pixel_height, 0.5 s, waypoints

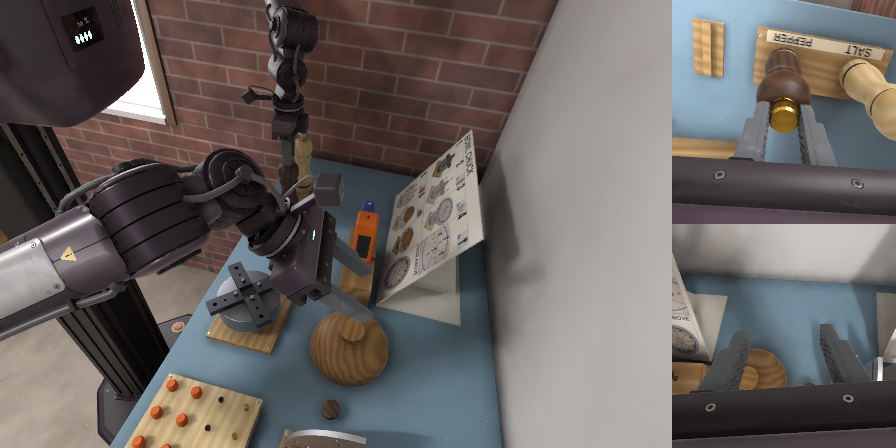R 59 362 274, 74 67 -4, -6 0 -100, 60. L -81 477 758, 0 100 0, 16 0 99, 24. Base. Camera 680, 5 67 74, 100 -8 0

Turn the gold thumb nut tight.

R360289318 L288156200500626501493 B500500500
